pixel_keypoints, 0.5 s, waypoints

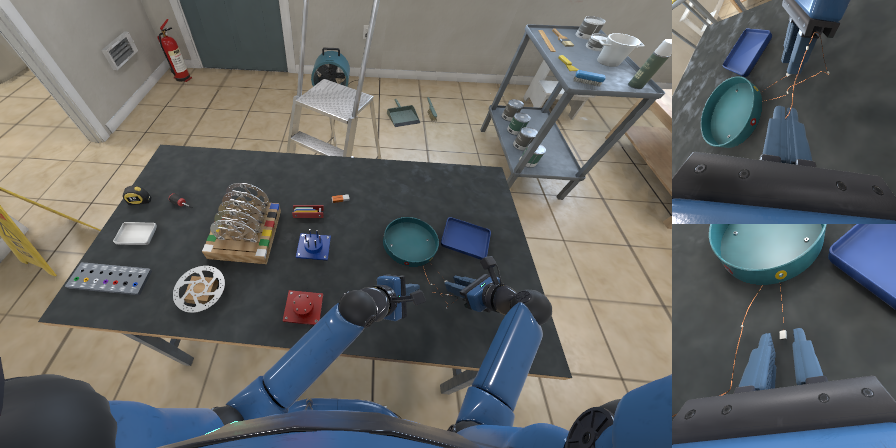R 337 172 849, -37 -4 93, 84 -43 32, 24. L 196 167 761, 69 -2 73, 4 100 -2, 2. Base. Camera 1611, 0 -59 -81

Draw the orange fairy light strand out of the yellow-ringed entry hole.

R642593517604587518616575517 L549610500575600500575592500 B500500500
